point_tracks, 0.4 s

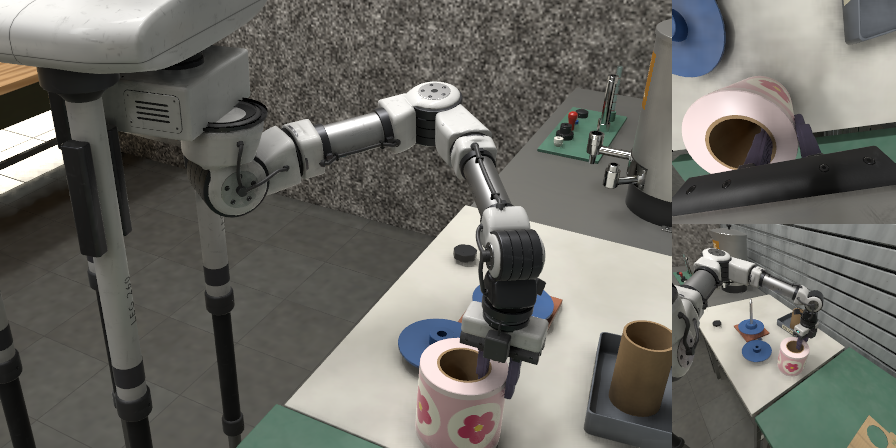R 234 235 1131, -1 87 49, 90 22 -37, 30. Base. Camera 867, 0 -87 -49
0: (504.6, 317.2, 1.072)
1: (478.6, 378.7, 1.140)
2: (512.0, 388.8, 1.122)
base: (0.000, 0.000, 0.000)

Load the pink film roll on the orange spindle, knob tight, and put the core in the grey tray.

0: (506.7, 307.0, 1.067)
1: (490.3, 372.4, 1.129)
2: (503.7, 376.4, 1.122)
